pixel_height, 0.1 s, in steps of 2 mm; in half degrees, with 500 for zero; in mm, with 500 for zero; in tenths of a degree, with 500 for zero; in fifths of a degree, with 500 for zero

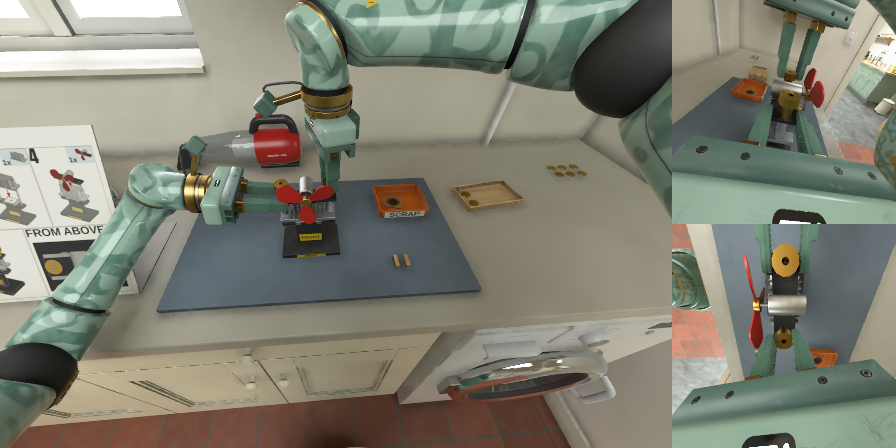R -11 266 364, 1 100 0, -32 0 95, 23. L -101 300 357, 99 14 9, 9 -1 -100, 32. Base. Head -5 46. Camera 1353, 0 72 70, 100 0 0

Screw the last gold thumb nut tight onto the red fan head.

R328179544501558500477 L280197527500500499468 B500500500
